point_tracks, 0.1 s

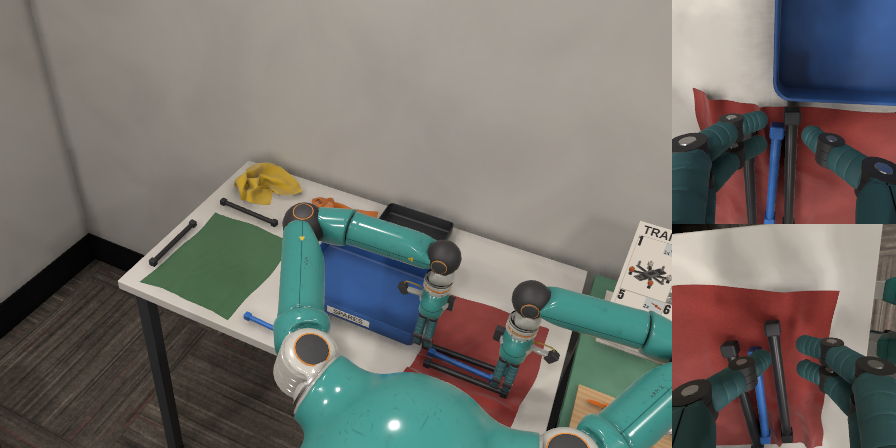R 353 322 1354, -5 77 63, -47 54 -70, 20, tips 0 -19 145, 12 18 146, -12 18 147. L 207 248 1456, -4 77 64, 44 -56 70, 28, tips 0 23 145, 12 -22 147, -12 -22 147. Base. Camera 1163, 5 -77 -64
0: (516.6, 338.8, 1.278)
1: (506.1, 370.0, 1.368)
2: (500.6, 383.4, 1.340)
3: (0.000, -0.019, 0.145)
4: (0.012, 0.018, 0.146)
5: (-0.012, 0.018, 0.147)
10: (434.4, 295.7, 1.379)
11: (430.4, 325.6, 1.472)
12: (423.1, 340.0, 1.439)
13: (0.000, 0.023, 0.145)
14: (0.012, -0.022, 0.147)
15: (-0.012, -0.022, 0.147)
base: (0.000, 0.000, 0.000)

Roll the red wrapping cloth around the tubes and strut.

0: (512.2, 329.1, 1.299)
1: (501.2, 363.3, 1.383)
2: (497.0, 374.2, 1.358)
3: (0.000, -0.017, 0.145)
4: (0.012, 0.017, 0.146)
5: (-0.012, 0.016, 0.147)
10: (431.1, 296.1, 1.365)
11: (426.7, 327.5, 1.456)
12: (420.6, 339.5, 1.428)
13: (0.000, 0.020, 0.145)
14: (0.012, -0.018, 0.147)
15: (-0.012, -0.018, 0.147)
